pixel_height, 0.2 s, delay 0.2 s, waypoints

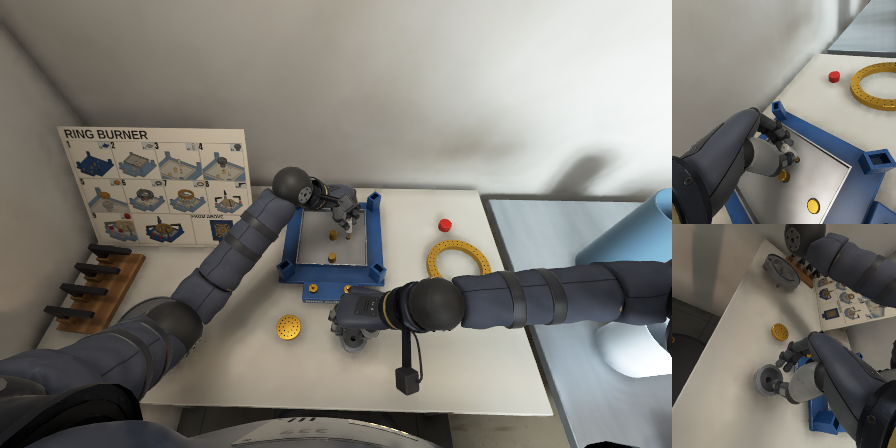R 33 588 162, 0 100 0, -96 0 29, 18, tips 15 30 124, 23 63 125, 6 63 125, -10 40 66, -22 39 59. L 31 581 421, 22 97 -14, -53 0 -85, 6, tips 15 -36 124, 24 -57 125, 6 -57 125, -10 -43 56, -22 -42 51. Base. Head 6 54. Camera 672, 0 81 58, 100 0 0

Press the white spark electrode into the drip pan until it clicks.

R352331084500500500542t500480500i500522500m500522500r500502498l501500499 L348224078500500500494t500485495i499506498m500512494r500501500l501501501 B500500500 E496500
